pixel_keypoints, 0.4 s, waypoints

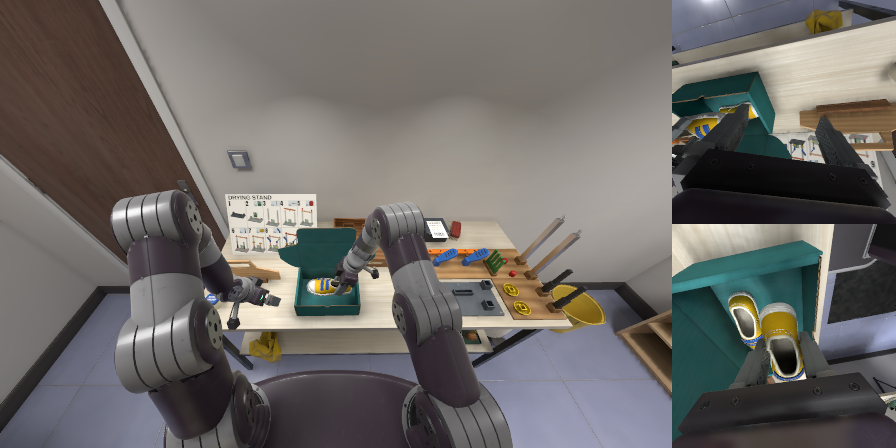R 8 235 846, -36 70 61, 4 67 -74, 44. L -244 245 756, 14 42 90, -93 -25 27, 94. Base. Camera 898, 0 -71 -71

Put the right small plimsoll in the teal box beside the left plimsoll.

R513576532501593522501610536 L410599500414598500442615501 B500500500
